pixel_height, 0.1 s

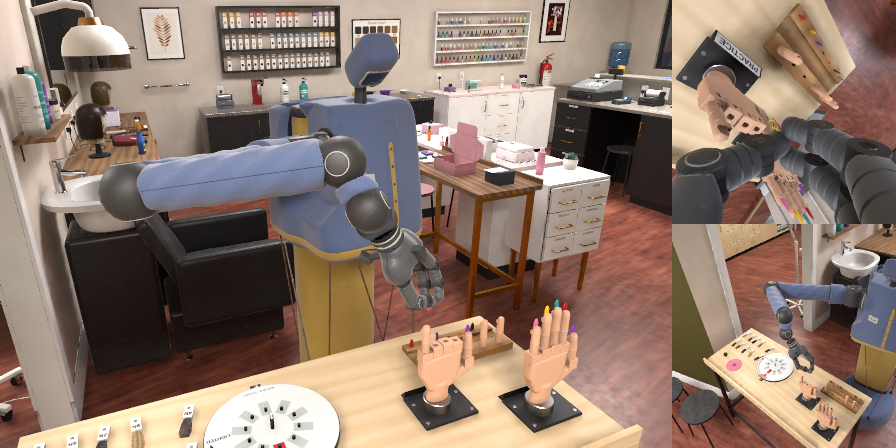R 179 508 882, 50 82 27, 35 -48 81, 0, tips 0 -6 176, 15 7 177, -15 7 177. Base. Camera 767, -1 36 93, 100 2 0

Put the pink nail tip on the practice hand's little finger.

R425299270501501499501t500507497i500494498m500497499 B500500500
